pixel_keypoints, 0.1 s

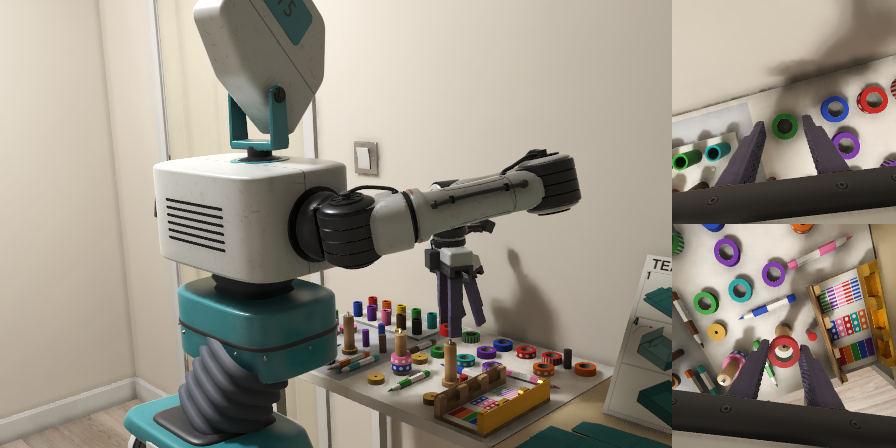R 224 201 1466, 5 98 19, 21 18 -96, 41. L 307 211 1714, 32 87 38, 57 14 -81, 52. Base. Camera 618, -4 -98 -20

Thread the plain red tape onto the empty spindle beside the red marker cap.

R611571501607654499617667503 L618570500643642500621630500 B500500500
